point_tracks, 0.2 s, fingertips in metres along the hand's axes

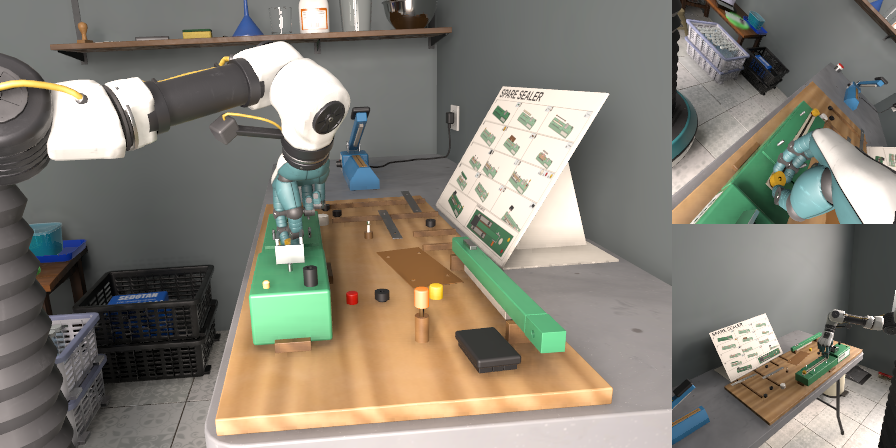R -61 21 780, 5 96 27, -26 -25 93, 9, tips 13 35 123, 24 61 125, 6 57 124, -10 40 63, -21 39 57. Base. Camera 315, -5 -96 -27
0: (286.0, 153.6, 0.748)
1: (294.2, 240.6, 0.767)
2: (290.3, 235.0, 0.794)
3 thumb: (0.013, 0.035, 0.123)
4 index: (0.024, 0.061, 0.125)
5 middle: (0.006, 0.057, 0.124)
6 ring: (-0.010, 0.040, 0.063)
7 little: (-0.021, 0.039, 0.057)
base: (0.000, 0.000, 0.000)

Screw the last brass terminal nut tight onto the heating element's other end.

0: (285.4, 153.5, 0.748)
1: (290.5, 239.8, 0.771)
2: (292.6, 235.6, 0.790)
3 thumb: (0.019, 0.065, 0.110)
4 index: (0.021, 0.046, 0.119)
5 middle: (0.005, 0.045, 0.118)
6 ring: (-0.010, 0.040, 0.061)
7 little: (-0.020, 0.040, 0.055)
